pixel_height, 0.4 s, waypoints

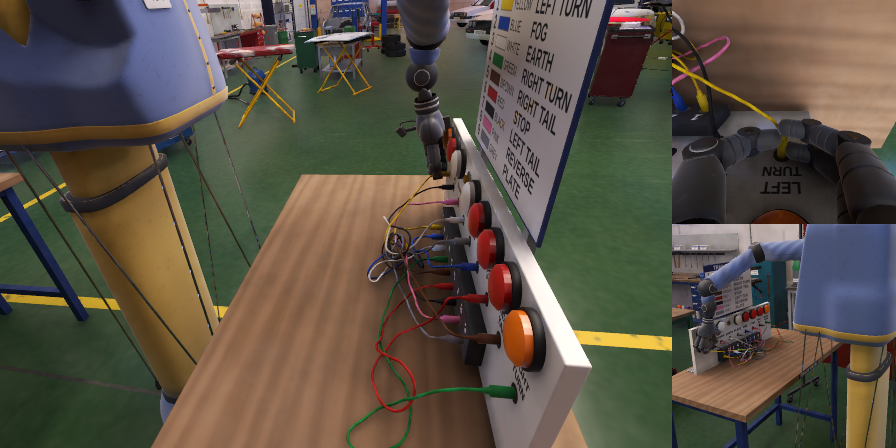R 255 412 895, 23 97 -4, 22 -1 98, 0, tips 0 -15 160, 15 2 160, -15 13 161. Base. Camera 538, -3 53 85, 100 6 0

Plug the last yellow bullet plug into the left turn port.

R439174124500500500511t500494499i500515500m500507499 B500500500
